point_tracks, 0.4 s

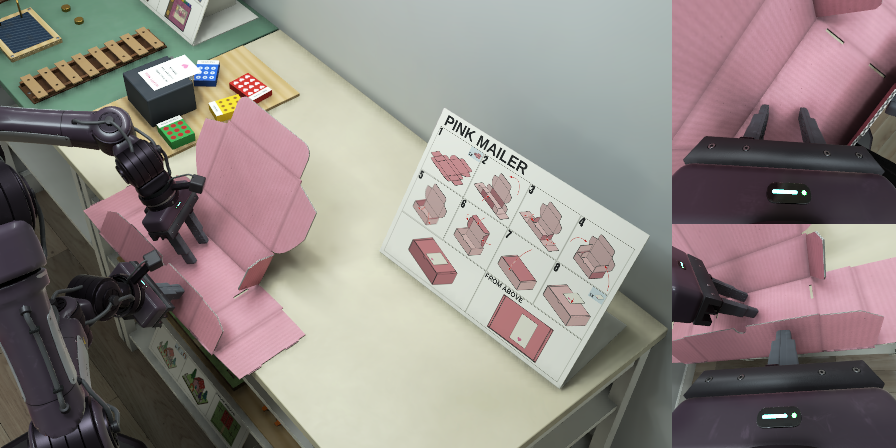R -281 119 1601, 45 2 89, 65 68 -34, 0. L -263 44 1714, 38 72 58, -32 69 -65, 43. Base. Camera 2090, 0 -69 -73
0: (129.4, 293.9, 1.494)
1: (170.7, 286.8, 1.605)
2: (177.4, 294.9, 1.598)
10: (163.1, 199.4, 1.645)
11: (187.2, 258.7, 1.694)
12: (201.3, 234.9, 1.735)
base: (0.000, 0.000, 0.000)

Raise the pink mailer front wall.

0: (139.9, 288.0, 1.494)
1: (175.0, 286.7, 1.608)
2: (181.3, 295.5, 1.602)
10: (162.7, 204.4, 1.652)
11: (185.4, 263.6, 1.701)
12: (199.9, 239.8, 1.743)
